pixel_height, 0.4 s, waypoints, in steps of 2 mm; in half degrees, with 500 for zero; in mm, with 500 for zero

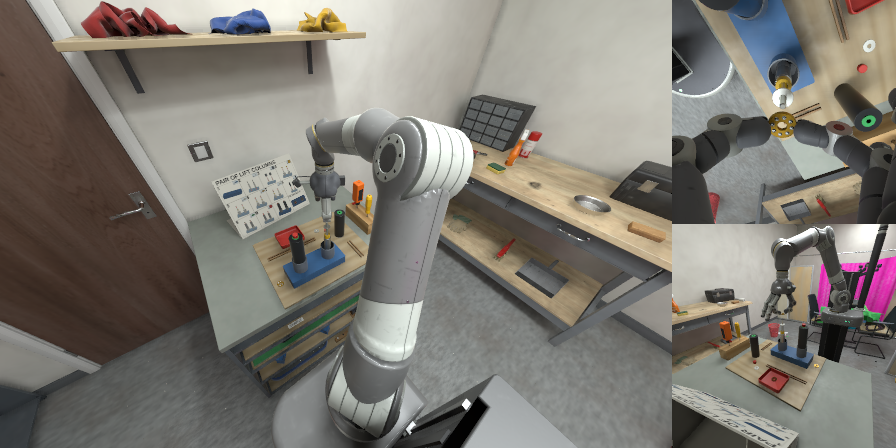R -35 526 629, 0 100 0, -7 0 100, 19, tips 0 -23 158, 30 101 174, 0 19 160, -30 101 173. Camera 1658, 0 68 74, 100 0 0

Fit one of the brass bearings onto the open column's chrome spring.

R326218551500500500485t500504498i500500500m500495498r500500500
